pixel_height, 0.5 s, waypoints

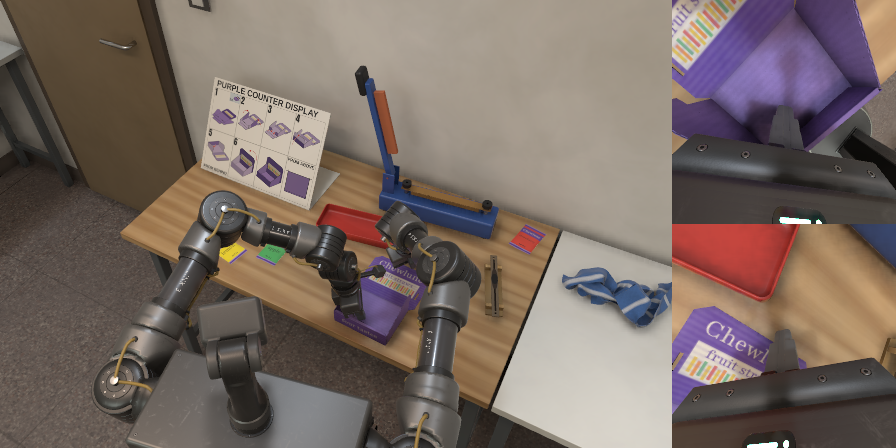R 178 1228 1026, 20 92 33, 92 -29 26, 0. L 28 1228 857, 26 97 1, 4 0 -100, 0. Base. Camera 1244, -2 72 69, 100 3 0

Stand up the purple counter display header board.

R412257045497500501500 L360315009499500501500 B500500500
